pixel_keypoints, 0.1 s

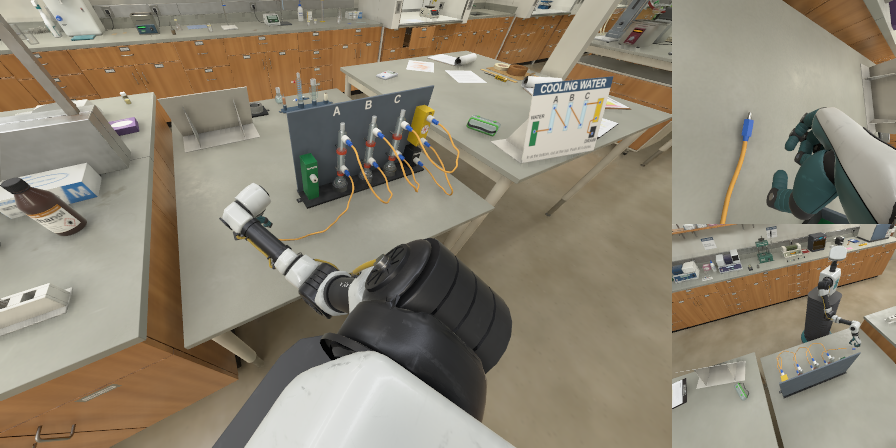R -266 1 817, 29 39 87, -90 -21 39, 14, tips 17 26 107, 17 68 108, 6 44 74, -10 40 66, -21 39 59. Base. Head -55 49. Camera 709, 2 -65 -76

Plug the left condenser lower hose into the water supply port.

R407475507429504502423499503t500500500i500500500m500500500r500500500l500500501 B500500500 E501500
